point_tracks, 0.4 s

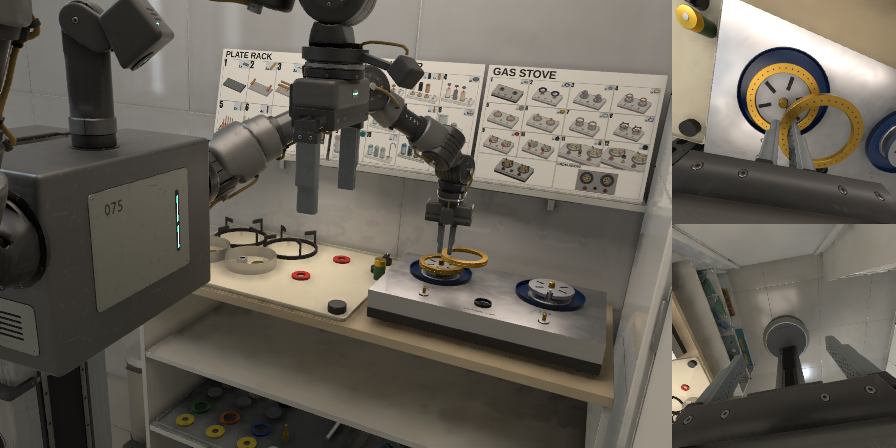R -8 -38 625, -5 95 30, -35 26 -90, 110. L 274 62 1405, -5 95 30, 95 14 -29, 14. Base. Camera 631, 5 -95 -30
0: (333.3, 77.8, 0.589)
1: (347.2, 177.5, 0.683)
2: (304.5, 202.0, 0.567)
10: (449.5, 201.8, 1.368)
11: (450.7, 248.9, 1.400)
12: (437.3, 246.8, 1.410)
base: (0.000, 0.000, 0.000)

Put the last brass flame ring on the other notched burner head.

0: (333.2, 78.0, 0.589)
1: (347.1, 177.6, 0.683)
2: (304.5, 202.2, 0.566)
10: (449.4, 201.3, 1.369)
11: (448.1, 248.0, 1.402)
12: (440.0, 246.7, 1.408)
base: (0.023, 0.000, -0.003)
